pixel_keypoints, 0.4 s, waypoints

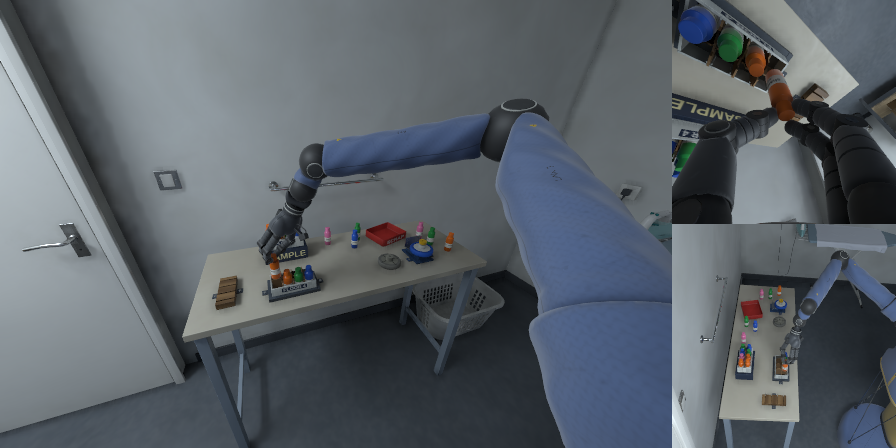R -212 100 759, -45 76 47, -58 15 -80, 10, tips 0 -18 176, 15 18 179, -15 12 176. Base. Head -19 26. Camera 599, 0 -90 -44

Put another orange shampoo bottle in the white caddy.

R450514521440552510435553521t500507498i500489496m500500500 B500500500
